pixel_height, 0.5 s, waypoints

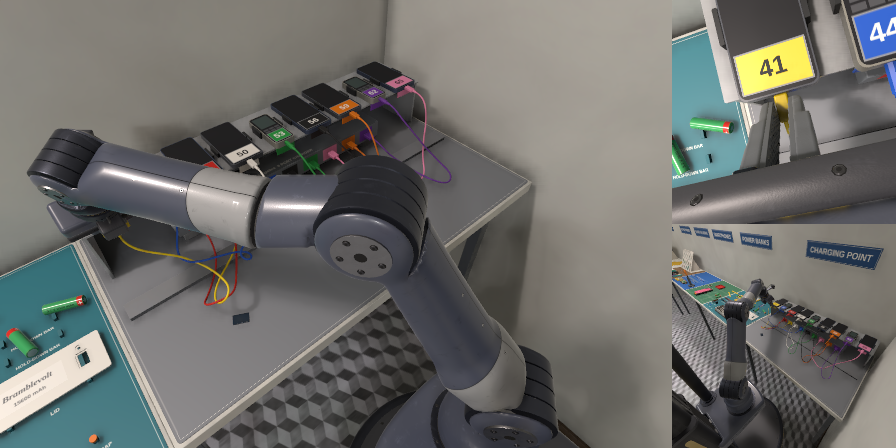R -373 463 437, -34 85 40, 77 1 64, 11. Base. Camera 597, -2 73 68, 100 2 0

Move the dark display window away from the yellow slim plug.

R112225138499497498515 B500500500
